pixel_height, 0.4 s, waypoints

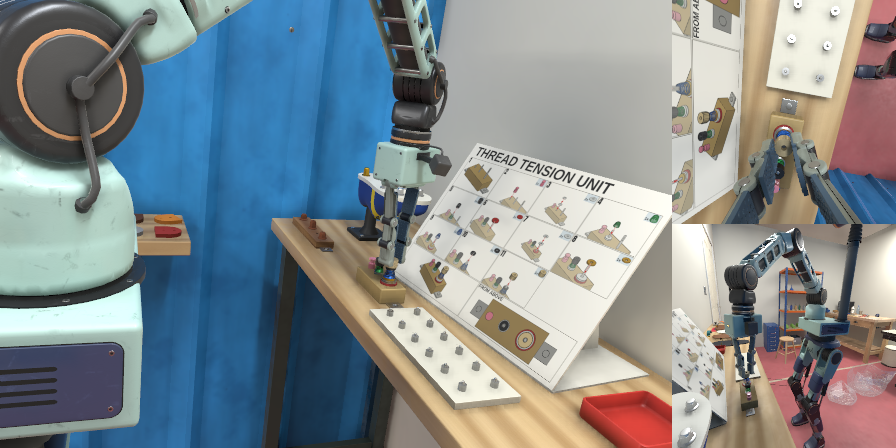R 133 286 908, 1 100 1, -70 1 -71, 19. Base. Camera 372, 3 27 96, 99 -12 0

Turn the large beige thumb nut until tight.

R391250086501603501496 B500500500
